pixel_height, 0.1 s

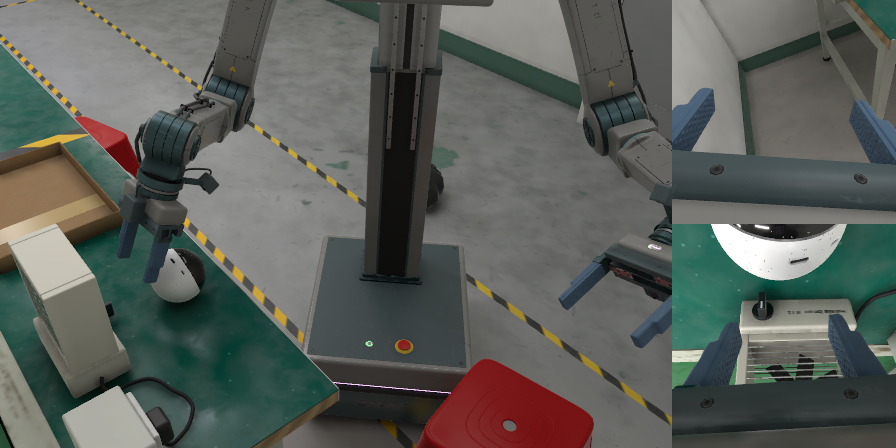R -313 665 746, -33 89 -32, 70 0 -72, 70. L 336 582 553, -76 41 -51, -39 35 85, 110. Camera 775, 0 62 79, 100 0 0

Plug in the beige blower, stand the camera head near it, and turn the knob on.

R118287077503509497460 L602315193500500500500
